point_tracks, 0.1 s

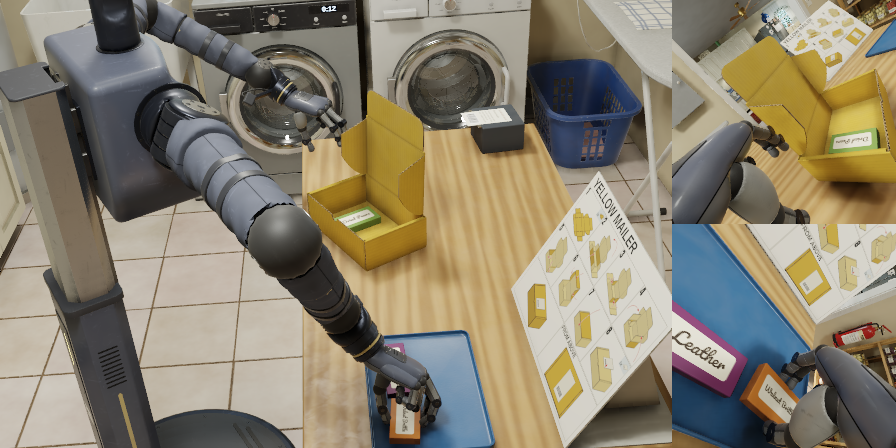R 116 321 1440, 4 96 26, 100 -2 -9, 45, tips 16 16 124, 23 77 125, 6 76 126, -9 41 57, -21 40 52. L -24 -188 2014, 38 85 36, -81 12 57, 73, tips 15 -3 124, 24 -90 126, 6 -91 125, -10 -40 66, -21 -39 60. Base. Camera 1084, -7 -84 -55
0: (402.8, 348.7, 1.409)
1: (385.0, 415.4, 1.443)
2: (424.2, 415.3, 1.437)
3: (0.016, 0.016, 0.124)
4: (0.023, 0.077, 0.125)
5: (0.006, 0.076, 0.126)
6: (-0.009, 0.041, 0.057)
7: (-0.021, 0.040, 0.052)
10: (304.6, 95.6, 1.971)
11: (309.0, 145.7, 2.041)
12: (341.0, 138.7, 1.987)
13: (0.015, -0.003, 0.124)
14: (0.024, -0.090, 0.126)
15: (0.006, -0.091, 0.125)
16: (-0.010, -0.040, 0.066)
17: (-0.021, -0.039, 0.060)
base: (0.000, 0.000, 0.000)

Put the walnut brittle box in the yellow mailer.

0: (402.9, 340.5, 1.399)
1: (389.4, 407.8, 1.433)
2: (419.8, 407.8, 1.428)
3: (0.015, 0.033, 0.121)
4: (0.023, 0.072, 0.125)
5: (0.006, 0.062, 0.122)
6: (-0.010, 0.042, 0.057)
7: (-0.021, 0.041, 0.051)
10: (304.5, 95.5, 1.971)
11: (309.0, 145.6, 2.040)
12: (340.9, 138.7, 1.987)
13: (0.015, -0.003, 0.125)
14: (0.024, -0.091, 0.125)
16: (-0.010, -0.040, 0.065)
17: (-0.021, -0.039, 0.059)
